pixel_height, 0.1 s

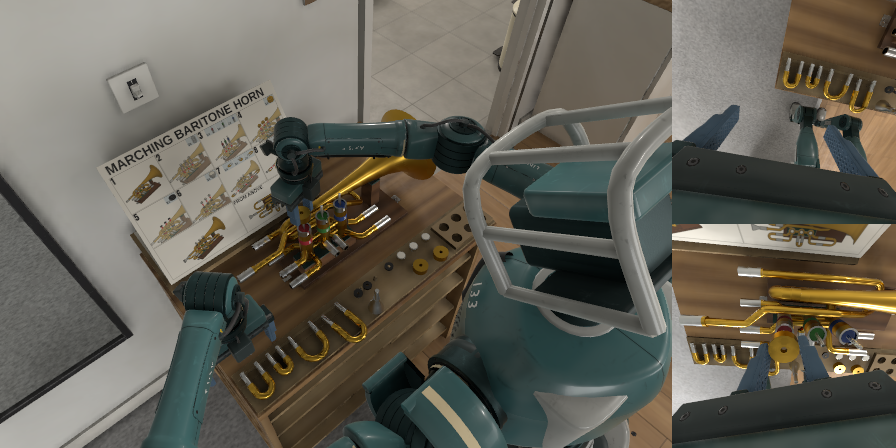R -98 820 655, 0 100 0, 54 0 84, 37. L -184 790 327, 0 100 1, 77 0 64, 110. Base. Camera 1037, -2 80 60, 100 3 0

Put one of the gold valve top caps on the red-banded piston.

R302216202500500500494 L240354247 B500500500
